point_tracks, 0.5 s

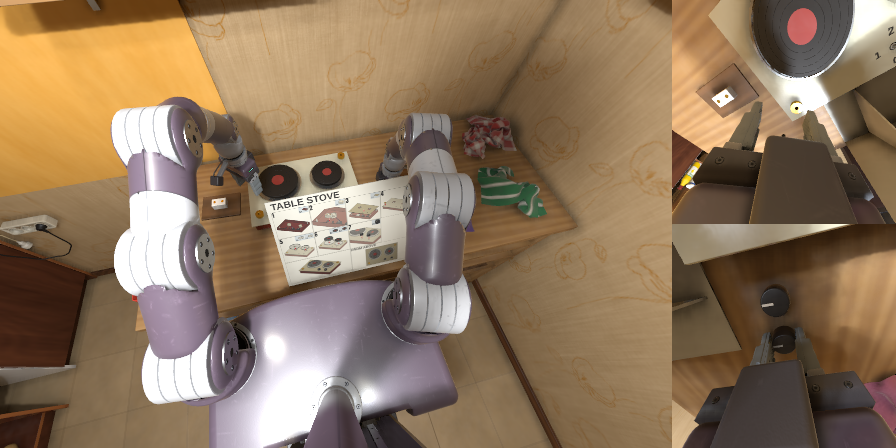R 185 -118 974, -1 48 88, -23 -85 47, 32. L -272 -121 810, 0 46 89, 85 47 -24, 60. Base. Camera 824, 0 -47 -88
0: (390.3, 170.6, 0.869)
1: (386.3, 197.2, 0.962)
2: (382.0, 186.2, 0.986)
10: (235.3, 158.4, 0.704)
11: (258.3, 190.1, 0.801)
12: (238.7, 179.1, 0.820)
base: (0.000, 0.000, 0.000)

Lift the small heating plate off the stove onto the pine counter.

0: (390.0, 171.8, 0.873)
1: (386.9, 200.0, 0.962)
2: (381.0, 185.2, 0.995)
10: (235.2, 158.5, 0.704)
11: (258.3, 190.1, 0.800)
12: (238.7, 179.2, 0.820)
